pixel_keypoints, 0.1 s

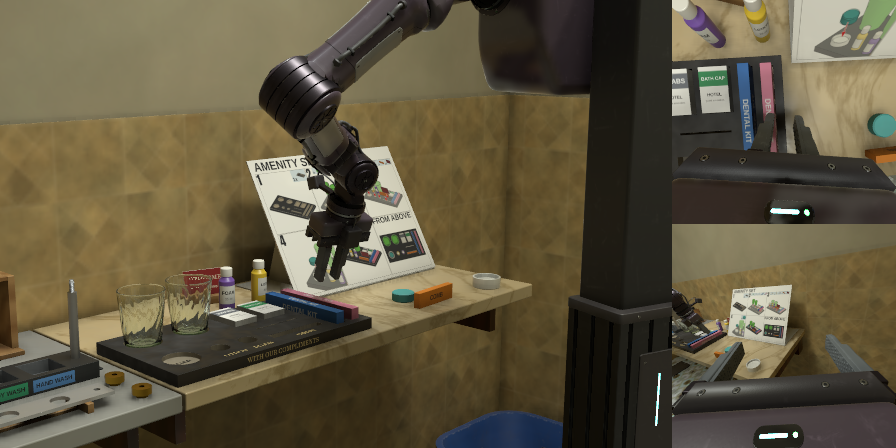R 591 -117 1988, -95 1 30, 30 -14 94, 110. L -15 89 1728, -23 87 43, 80 -9 60, 25. Base. Camera 1290, 0 -98 -18

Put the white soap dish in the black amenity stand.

R837413500 L527478517525561515504564518 B500500500
